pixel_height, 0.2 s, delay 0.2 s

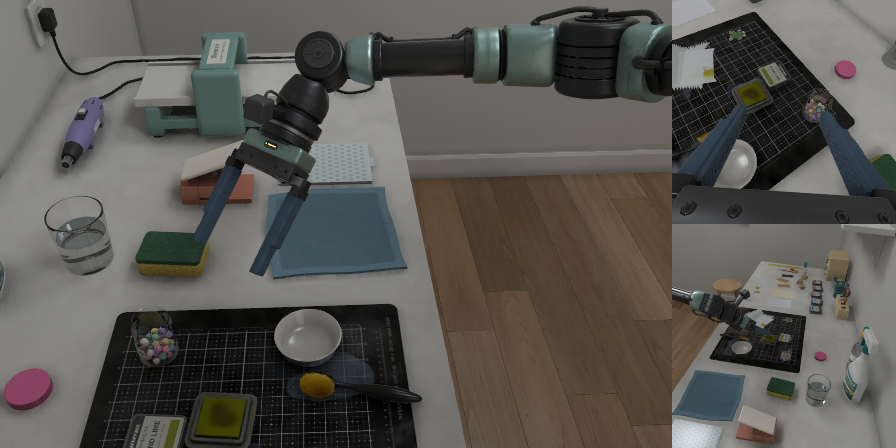R -125 511 552, -44 66 -61, -81 0 59, 80. Camera 676, 0 65 76, 100 1 0

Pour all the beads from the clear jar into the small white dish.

R205269138488531513500
